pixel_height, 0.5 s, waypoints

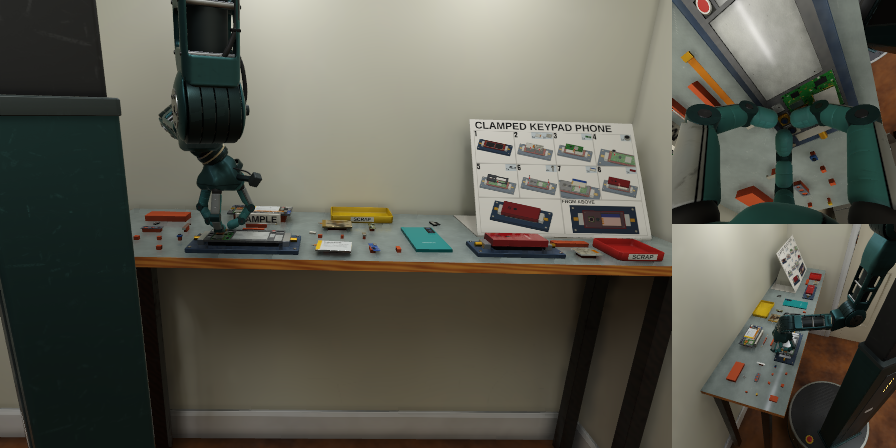R -234 271 872, 0 100 0, -86 0 -52, 16, tips 0 -16 136, 14 8 136, -14 8 136. Base. Camera 296, 1 28 96, 100 -3 0

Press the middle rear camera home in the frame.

R223226033500512500490t500505500i496498500m504498500 B500500500
